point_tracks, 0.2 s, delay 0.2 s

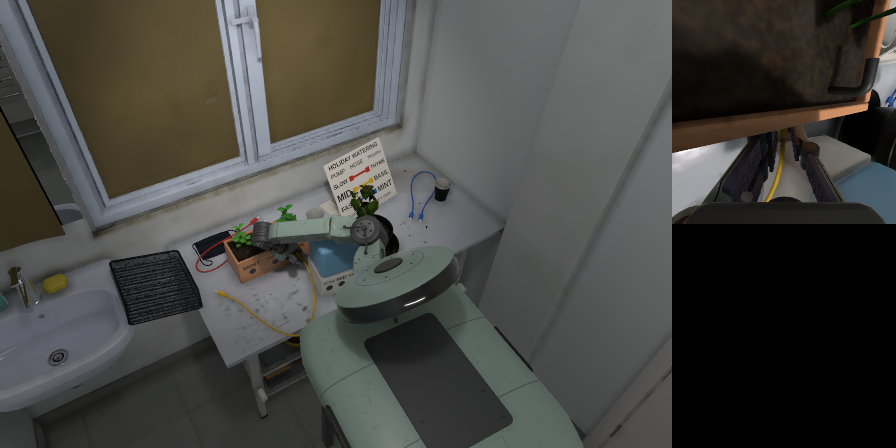R -132 118 1814, 42 34 84, 69 -72 -6, 16. Base. Camera 1404, 0 -72 -70
0: (281.9, 245.4, 1.713)
1: (295.3, 258.9, 1.815)
2: (302.1, 251.8, 1.813)
base: (0.000, 0.000, 0.000)

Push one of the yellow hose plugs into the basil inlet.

0: (279.9, 244.3, 1.720)
1: (295.2, 255.3, 1.822)
2: (299.0, 251.4, 1.821)
